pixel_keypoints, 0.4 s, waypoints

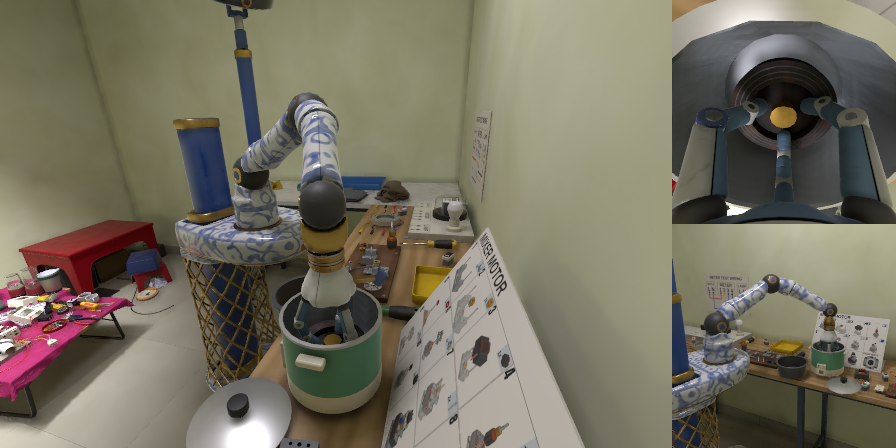R -7 207 543, 5 94 34, -41 33 -85, 44, tips 0 -30 147, 26 15 147, -26 15 147. Base. Camera 467, -5 -94 -33

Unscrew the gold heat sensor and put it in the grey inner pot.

R491582499513662464476674537t500500500i500499500m500500500 B500500500
